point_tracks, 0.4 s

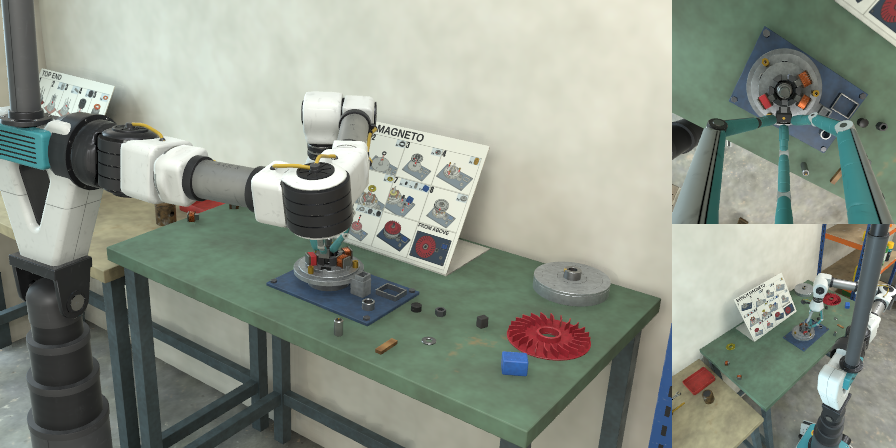R -24 50 1671, 1 90 45, 77 28 -57, 14, tips 0 -20 199, 15 10 199, -2 1 198. Base. Camera 791, 1 -92 -38
0: (322.4, 194.1, 1.618)
1: (316.8, 245.2, 1.681)
2: (329.6, 250.1, 1.662)
3: (0.000, -0.020, 0.199)
4: (0.015, 0.010, 0.199)
5: (-0.002, 0.001, 0.198)
base: (0.000, 0.000, 0.000)

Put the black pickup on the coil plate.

0: (322.9, 195.6, 1.620)
1: (319.8, 247.5, 1.679)
2: (327.5, 250.4, 1.668)
3: (0.000, -0.010, 0.196)
4: (0.003, 0.000, 0.194)
5: (0.007, -0.004, 0.194)
